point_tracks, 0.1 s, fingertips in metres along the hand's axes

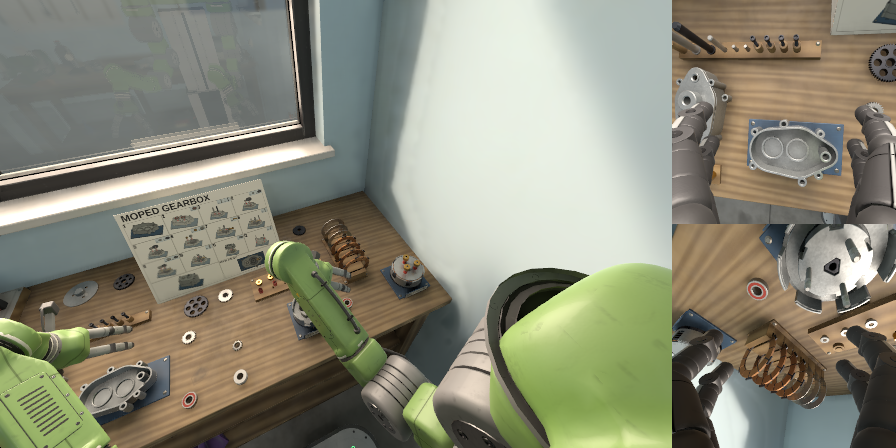R -28 161 740, 26 34 90, -95 -6 30, 114, tips 18 -64 146, 18 66 147, -18 61 147, -18 -61 147. L -554 282 574, -29 41 86, 89 -20 40, 126, tips 18 74 147, 18 -74 147, -18 -74 147, -18 74 147. Base. Camera 774, 0 -70 -72
0: (311.0, 271.9, 0.632)
1: (348.0, 282.2, 0.720)
2: (303.9, 276.2, 0.760)
3 thumb: (0.018, -0.064, 0.146)
4 index: (0.018, 0.066, 0.147)
5 middle: (-0.018, 0.061, 0.147)
6 ring: (-0.018, -0.061, 0.147)
10: (50.7, 350.1, 0.470)
11: (126.1, 336.9, 0.603)
12: (41.8, 363.4, 0.544)
13 thumb: (0.018, 0.074, 0.147)
14 index: (0.018, -0.074, 0.147)
15 middle: (-0.018, -0.074, 0.147)
16 ring: (-0.018, 0.074, 0.147)
base: (0.000, 0.000, 0.000)

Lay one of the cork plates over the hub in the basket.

0: (325.8, 264.3, 0.653)
1: (360.5, 263.1, 0.750)
2: (317.5, 275.9, 0.776)
3 thumb: (0.018, -0.066, 0.146)
4 index: (0.018, 0.066, 0.146)
5 middle: (-0.018, 0.065, 0.146)
6 ring: (-0.018, -0.065, 0.146)
10: (50.9, 350.1, 0.470)
11: (126.2, 336.9, 0.603)
12: (41.9, 363.3, 0.544)
